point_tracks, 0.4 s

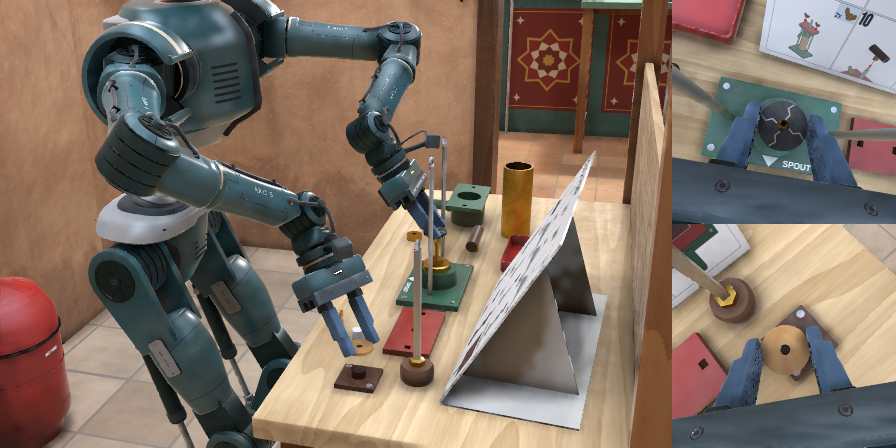R 35 175 1253, 42 90 -9, -73 28 -63, 39. L 177 7 1509, 58 80 13, -29 36 -89, 41. Base. Camera 681, -3 -93 -37
0: (324.4, 267.6, 1.264)
1: (372.5, 334.0, 1.272)
2: (343.9, 348.6, 1.234)
10: (395.7, 172.1, 1.493)
11: (430.8, 233.0, 1.482)
12: (437.3, 220.6, 1.535)
base: (0.000, 0.000, 0.000)

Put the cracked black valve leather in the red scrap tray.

0: (332.0, 231.2, 1.321)
1: (376.5, 294.0, 1.334)
2: (359.0, 304.9, 1.301)
10: (359.7, 153.2, 1.528)
11: (394.7, 211.1, 1.523)
12: (400.4, 202.6, 1.564)
